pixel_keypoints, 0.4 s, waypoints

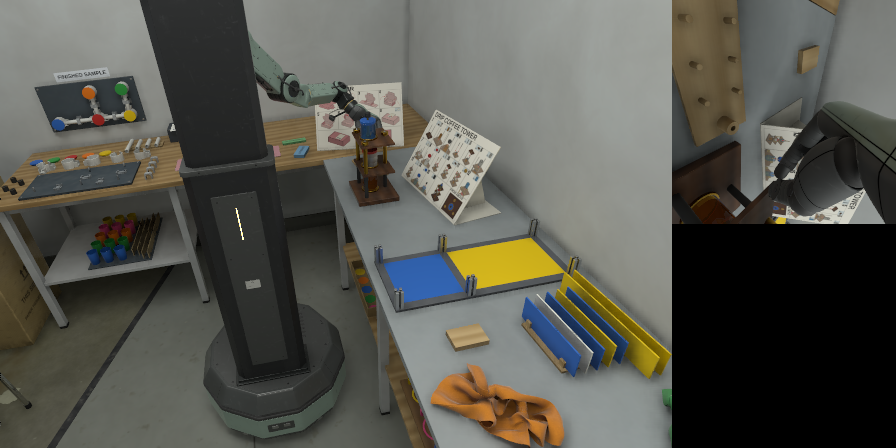R 146 -330 1842, 18 89 -42, 89 4 46, 0, tips 20 45 149, 22 68 150, 8 53 90, -13 48 80. Base. Camera 885, -7 -84 -54

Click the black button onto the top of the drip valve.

R531350479534384477540386480i500500500m500500500r500501499 B500500500
